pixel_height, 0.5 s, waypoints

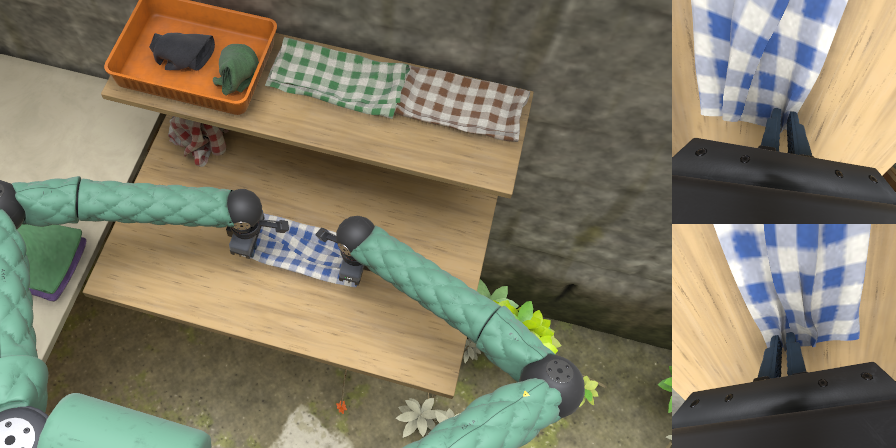R 54 1688 748, 1 100 2, 28 -2 96, 9. L -196 1689 815, 0 100 2, -28 2 -96, 11. Base. Camera 1705, 0 89 46, 100 -1 0

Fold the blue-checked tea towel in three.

R354269045500505500514 L249243044500494499512 B500500500
